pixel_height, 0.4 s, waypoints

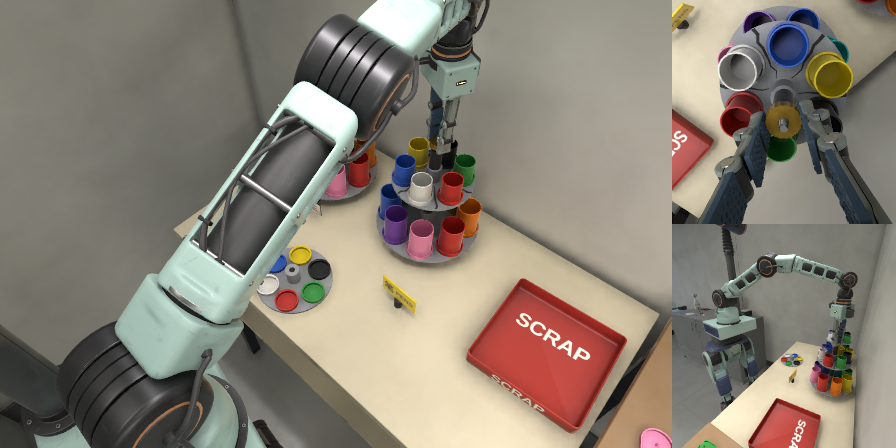R 162 617 699, 1 100 0, -29 0 96, 30. Base. Camera 905, -5 78 62, 100 6 0

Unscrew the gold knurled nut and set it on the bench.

R437136288500473502516 B500500500
